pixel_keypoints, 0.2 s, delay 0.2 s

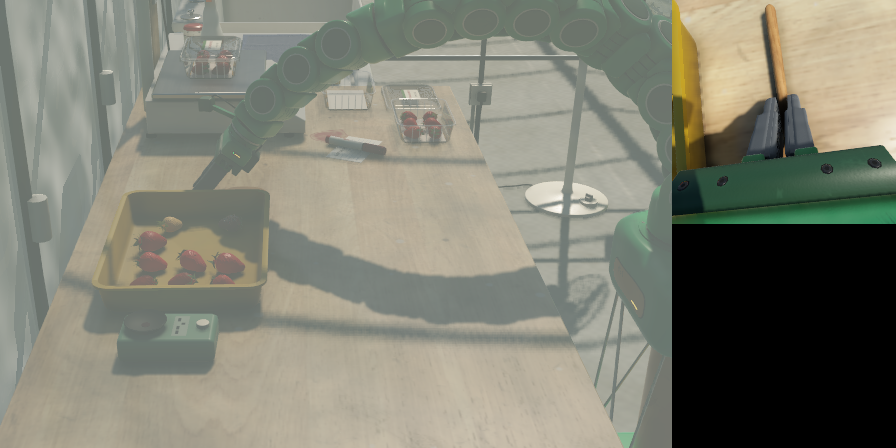R -243 -66 1781, -63 71 33, -5 -46 89, 10. Camera 745, 1 -90 -44

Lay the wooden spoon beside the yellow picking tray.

R405373500365456493368435508
